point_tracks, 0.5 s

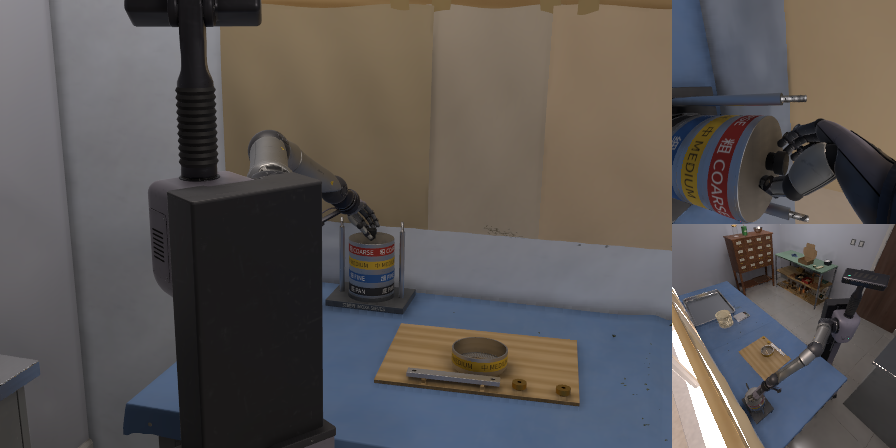R 88 23 2177, 56 78 28, 6 -37 93, 41, tips 12 12 104, 18 66 105, 3 66 105, -10 65 102. Base. Camera 800, 0 -96 -27
0: (343.1, 195.6, 2.144)
1: (368.3, 236.3, 2.149)
2: (368.9, 227.3, 2.206)
3: (0.012, 0.012, 0.104)
4: (0.018, 0.066, 0.105)
5: (0.003, 0.066, 0.105)
6: (-0.010, 0.065, 0.102)
base: (0.000, 0.000, 0.000)

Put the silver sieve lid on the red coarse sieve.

0: (344.7, 184.8, 2.119)
1: (370.0, 226.2, 2.124)
2: (370.6, 217.3, 2.181)
3: (0.013, 0.011, 0.105)
4: (0.017, 0.066, 0.105)
